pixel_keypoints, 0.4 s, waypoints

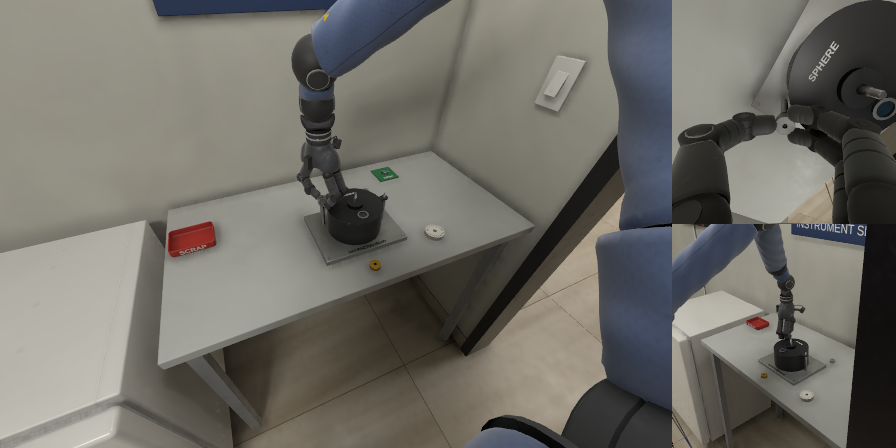R -40 -67 759, 0 74 68, 78 42 -46, 11, tips 0 -20 158, 15 13 160, -15 15 160. Base. Head -13 43. Camera 568, 0 -73 -68

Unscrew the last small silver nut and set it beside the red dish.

R482406498481463488488462509t500510495i500492495m500490495
